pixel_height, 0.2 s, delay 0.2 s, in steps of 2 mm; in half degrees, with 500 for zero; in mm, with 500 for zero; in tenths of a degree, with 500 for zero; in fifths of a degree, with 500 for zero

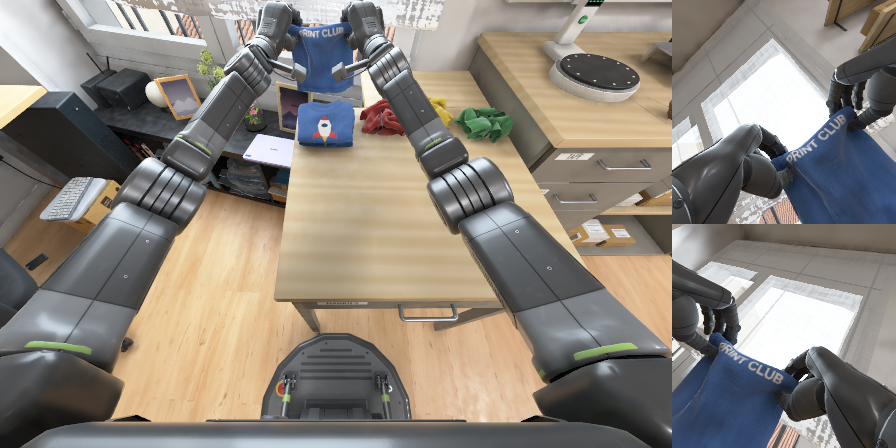R 28 244 712, -28 47 84, -15 -88 45, 4, tips 16 42 122, 21 61 126, 3 60 125, -12 55 122, -27 57 109. L -98 245 711, 27 47 84, -15 88 -45, 5, tips 17 -39 123, 21 -59 125, 4 -59 126, -13 -54 122, -27 -55 109. Base. Head 0 49. Camera 1241, 0 86 52, 100 0 0

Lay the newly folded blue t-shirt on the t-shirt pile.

R346045485499500500496t501513495i499489497m500496498r500500500l500501500 L297046485499500501495t500485494i500510497m501505497r500501499l500500500 B500500500
